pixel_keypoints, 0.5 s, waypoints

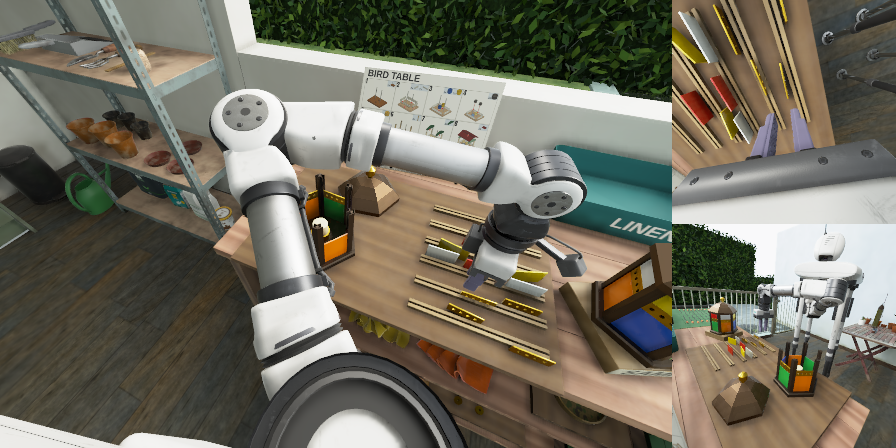R 253 99 492, 0 66 75, -50 65 -57, 20. Base. Camera 577, 0 -66 -75

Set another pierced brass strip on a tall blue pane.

R664571590637605573633630576 B500500500
